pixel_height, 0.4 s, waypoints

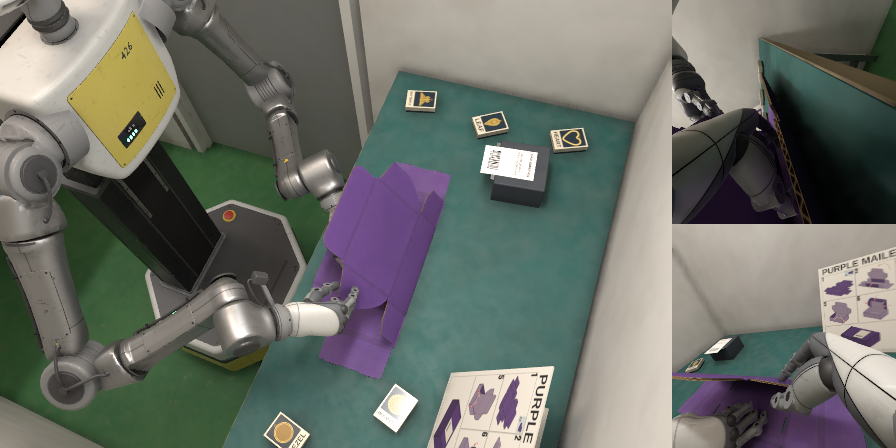R -126 1047 421, 29 65 71, 93 -1 -38, 11, tips 15 32 136, 18 72 138, 7 47 71, -11 44 63. L -72 1176 540, 73 60 -32, 37 3 93, 44, tips 12 -10 130, 16 -92 132, 7 -47 80, -11 -44 72. Base. Camera 1188, -12 87 47, 99 13 0

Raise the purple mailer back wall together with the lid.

R325288110501499500501t497498497i500501496m500501498r500501498 L373261000498500503497t500497500i500501500m500500500r500500500 B500500500
